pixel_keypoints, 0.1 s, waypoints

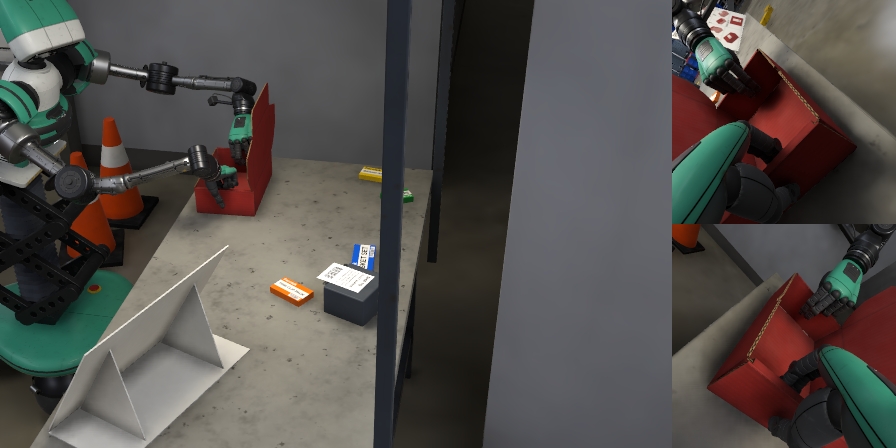R -315 -68 2518, 18 80 57, 15 -59 79, 14, tips 13 27 124, 22 57 124, 7 57 124, -10 43 54, -22 41 51. L -278 -189 2714, 18 87 46, 21 -49 85, 3, tips 17 -35 123, 24 -54 124, 8 -53 124, -11 -43 55, -23 -42 51. Base. Camera 2071, 0 -85 -52

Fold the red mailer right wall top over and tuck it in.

R375425505386481507388475502t507539483i498486494m498484492r500500503l500500499 L401357503409411502408413505t503467483i496515494m496515492r501500501l501500501 B500500500
